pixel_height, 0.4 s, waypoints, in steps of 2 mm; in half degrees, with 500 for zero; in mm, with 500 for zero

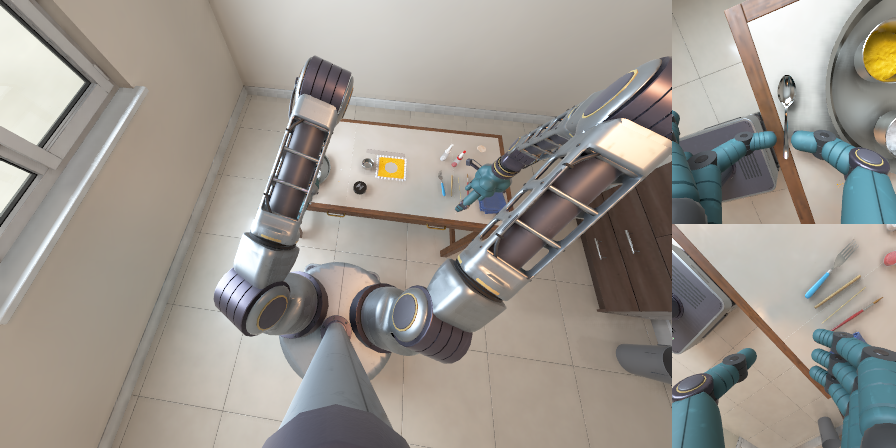R 620 943 486, 0 100 0, 74 0 67, 96, tips 0 -63 232, 37 60 234, 0 61 235, -37 60 235. L -179 1116 565, -19 98 2, 44 7 89, 22, tips 0 26 208, 37 -164 206, 0 -24 210, -37 -164 206. Camera 1870, 0 93 36, 100 0 0

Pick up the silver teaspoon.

R467198464500500500501t500500500i500500500m500500500r500500499 L303200377500500500488t500495500i500500500m500507500r500500500
